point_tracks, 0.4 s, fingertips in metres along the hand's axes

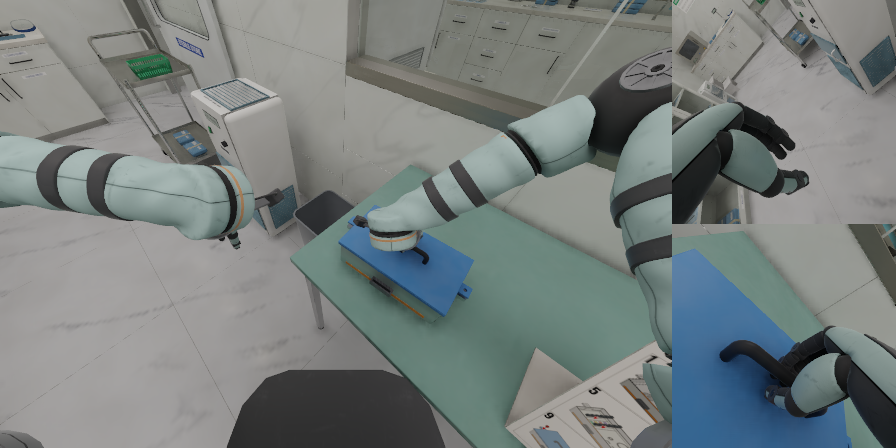R 172 58 558, 6 63 77, 77 -53 37, 8, tips 13 31 103, 18 51 105, 4 52 104. L -204 28 431, 0 63 78, 76 50 -40, 24, tips 12 -21 105, 18 -57 105, 4 -57 105. Base. Head 0 44. Camera 581, 0 -62 -78
0: (414.2, 214.6, 0.465)
1: (400.4, 249.5, 0.553)
2: (407.6, 243.3, 0.563)
3 thumb: (0.013, 0.031, 0.103)
4 index: (0.018, 0.051, 0.105)
5 middle: (0.004, 0.052, 0.104)
10: (199.6, 191.8, 0.337)
11: (235.6, 243.8, 0.422)
12: (222.7, 231.8, 0.440)
13 thumb: (0.012, -0.021, 0.105)
14 index: (0.018, -0.057, 0.105)
15 middle: (0.004, -0.057, 0.105)
base: (0.000, 0.000, 0.000)
head: (0.001, 0.769)

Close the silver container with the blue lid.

0: (412.5, 218.3, 0.474)
1: (397.4, 253.8, 0.559)
2: (408.2, 244.5, 0.575)
3 thumb: (0.013, 0.020, 0.105)
4 index: (0.017, 0.056, 0.105)
5 middle: (0.003, 0.053, 0.105)
10: (199.9, 191.5, 0.338)
11: (235.7, 243.5, 0.423)
12: (222.8, 231.6, 0.440)
